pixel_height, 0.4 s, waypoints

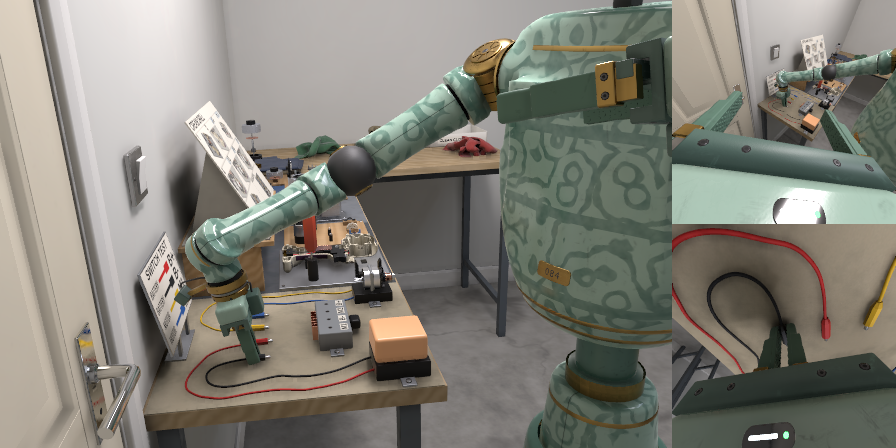R -172 519 877, 20 98 1, -9 1 100, 10. L 167 60 437, -64 22 73, 77 13 63, 110. Base. Camera 533, -2 31 95, 100 5 0

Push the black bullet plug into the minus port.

R252347024499500506490 L560107473 B500500500
